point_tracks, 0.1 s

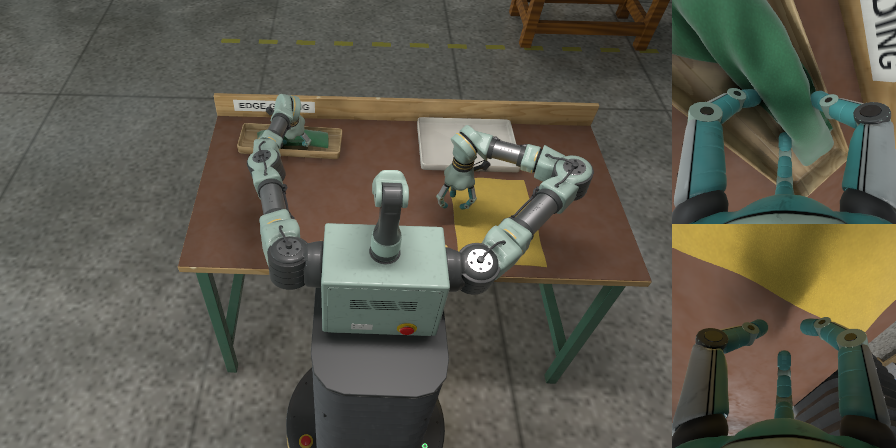R 359 -70 1711, -1 64 77, -8 76 -64, 43, tips 0 -29 146, 26 15 147, -25 15 147. L -146 -306 1985, 2 24 97, 6 -97 24, 64, tips 0 41 145, 35 -17 146, -35 -18 146. Base. Camera 1360, 1 -64 -77
0: (459.6, 171.9, 1.620)
1: (452.1, 192.5, 1.732)
2: (453.2, 207.6, 1.691)
3: (0.000, -0.029, 0.146)
4: (0.026, 0.015, 0.147)
5: (-0.025, 0.015, 0.147)
10: (290.3, 122.4, 1.868)
11: (294.7, 125.5, 1.995)
12: (292.8, 147.6, 1.975)
13: (0.000, 0.041, 0.145)
14: (0.035, -0.017, 0.146)
15: (-0.035, -0.018, 0.146)
base: (0.000, 0.000, 0.000)

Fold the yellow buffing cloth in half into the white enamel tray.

0: (459.6, 171.9, 1.620)
1: (452.1, 192.4, 1.732)
2: (453.2, 207.7, 1.691)
10: (290.3, 121.8, 1.866)
11: (294.5, 127.2, 1.991)
12: (293.0, 144.7, 1.975)
13: (0.000, 0.034, 0.145)
14: (0.024, -0.014, 0.144)
15: (-0.023, -0.013, 0.144)
